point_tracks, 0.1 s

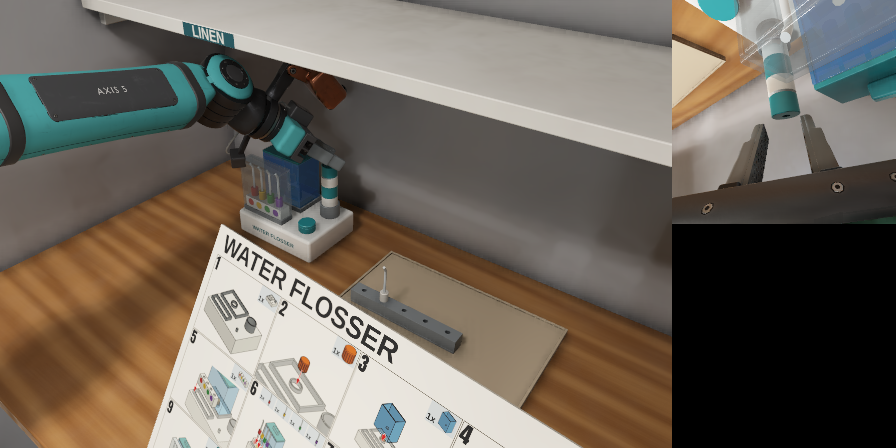R -8 -112 935, 74 36 58, -37 -51 78, 35. Camera 1456, 0 -83 -56
0: (273.3, 123.2, 0.865)
1: (336.5, 163.0, 0.913)
2: (324.7, 149.4, 0.956)

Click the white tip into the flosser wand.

0: (277.1, 139.8, 0.825)
1: (346.7, 175.4, 0.867)
2: (336.7, 161.8, 0.906)
